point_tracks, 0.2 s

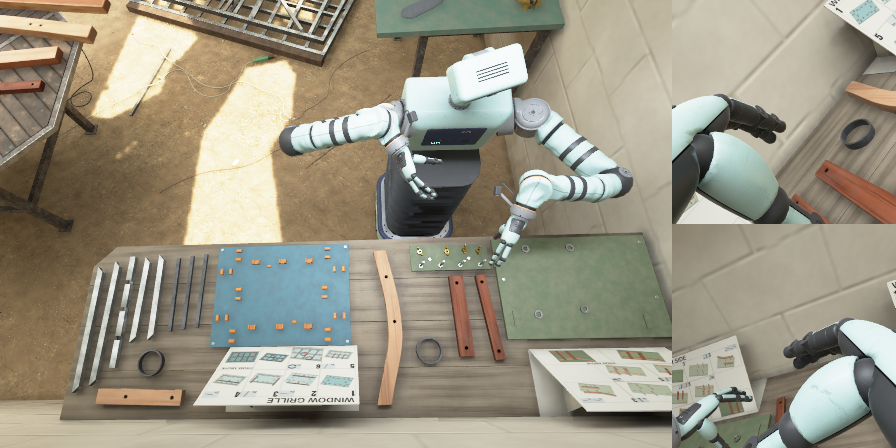R 258 -118 958, 92 33 19, -26 91 -33, 81, tips 13 -10 103, 18 89 104, 3 90 105. L 454 74 1059, -17 61 78, 32 -71 63, 81, tips 13 10 103, 20 -89 104, 5 -89 105. Base. Camera 2136, -5 -36 -93
0: (393.5, 160.3, 0.935)
1: (438.3, 160.6, 0.975)
2: (431.6, 194.5, 0.942)
3: (0.013, -0.010, 0.103)
4: (0.018, 0.089, 0.104)
5: (0.003, 0.090, 0.105)
10: (517.3, 223.4, 0.966)
11: (495.0, 235.9, 1.091)
12: (493.1, 262.5, 1.028)
13: (0.013, 0.010, 0.103)
14: (0.020, -0.089, 0.104)
15: (0.005, -0.089, 0.105)
base: (0.000, 0.000, 0.000)

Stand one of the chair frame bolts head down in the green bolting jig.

0: (393.7, 160.4, 0.935)
1: (438.4, 160.7, 0.975)
2: (431.8, 194.5, 0.942)
10: (512.4, 232.7, 1.012)
11: (495.2, 234.9, 1.141)
12: (493.4, 264.8, 1.097)
